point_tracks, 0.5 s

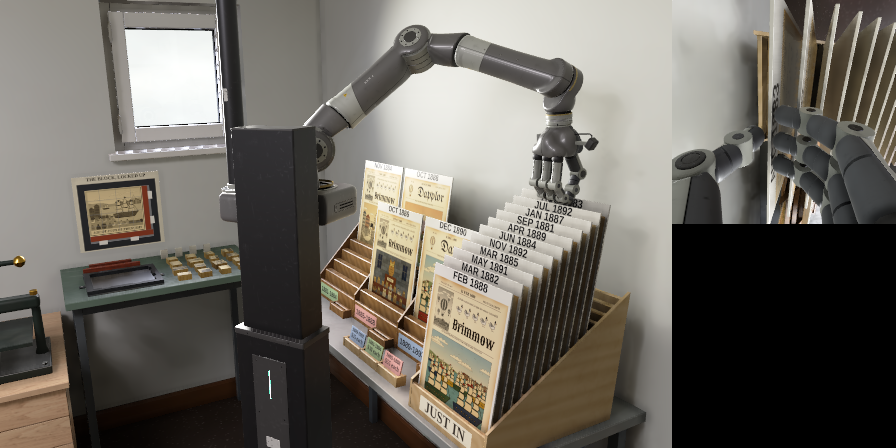R 543 -64 1427, 10 96 26, -89 21 -41, 10, tips 0 -35 176, 30 -1 170, 0 -2 169, -30 -2 169. Base. Camera 820, -3 -97 -23
0: (558.0, 147.6, 1.396)
1: (562.6, 195.4, 1.433)
2: (553.6, 197.7, 1.421)
3: (0.000, -0.035, 0.176)
4: (0.030, -0.001, 0.170)
5: (0.000, -0.002, 0.169)
6: (-0.030, -0.002, 0.169)
base: (0.000, 0.000, 0.000)

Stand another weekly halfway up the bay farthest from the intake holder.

0: (558.3, 143.5, 1.394)
1: (561.4, 191.9, 1.430)
2: (555.4, 193.4, 1.421)
3: (0.000, 0.001, 0.164)
4: (0.030, -0.020, 0.157)
5: (0.000, -0.020, 0.157)
6: (-0.030, -0.019, 0.157)
